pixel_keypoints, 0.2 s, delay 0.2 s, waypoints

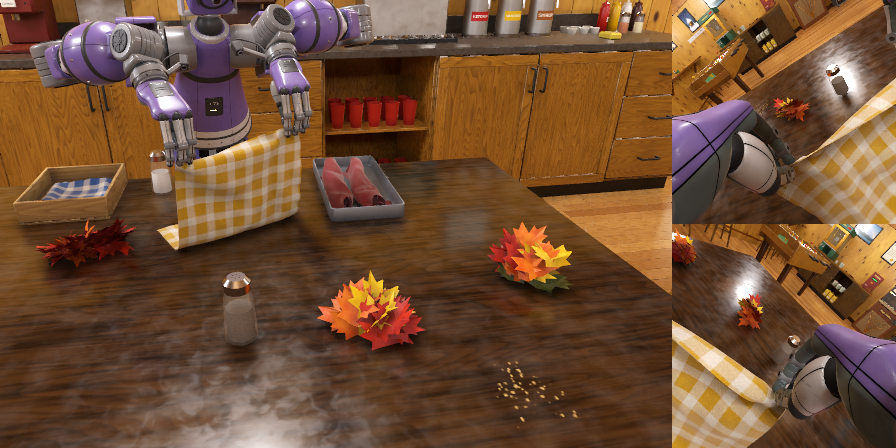R -275 -120 942, 7 94 35, 58 24 -78, 0, tips 15 47 121, 22 54 124, 4 56 124, -13 53 122. L -95 -190 1049, 5 94 33, -38 -29 88, 0, tips 16 -45 122, 22 -58 126, 4 -55 124, -12 -52 122. Base. Camera 1258, 0 -90 -44

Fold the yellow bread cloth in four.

R338307497348407497352410497t503511495i499492497m500496498r500501500 L449272498453364497456366497t502486494i499513495m500504498r500500500 B500500500
